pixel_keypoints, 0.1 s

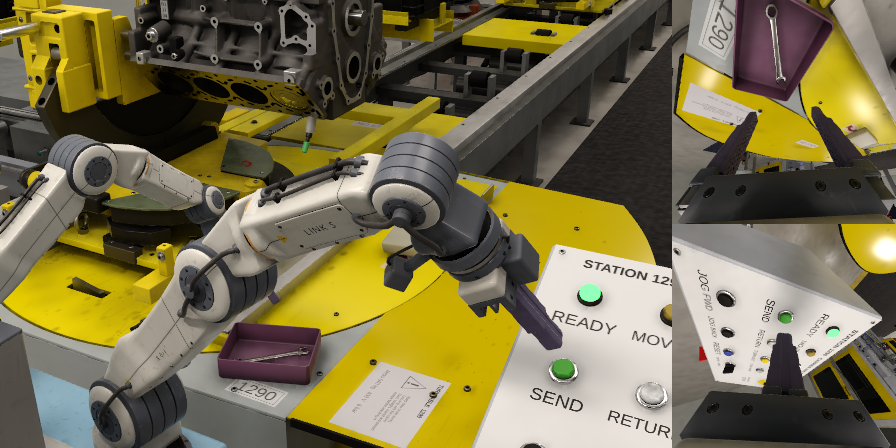R 214 112 814, 61 61 51, 20 -74 64, 0. L -144 136 1726, 48 72 50, -31 -40 87, 80. Camera 1032, -1 -91 -42

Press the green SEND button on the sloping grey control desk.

R653564505 L402534500
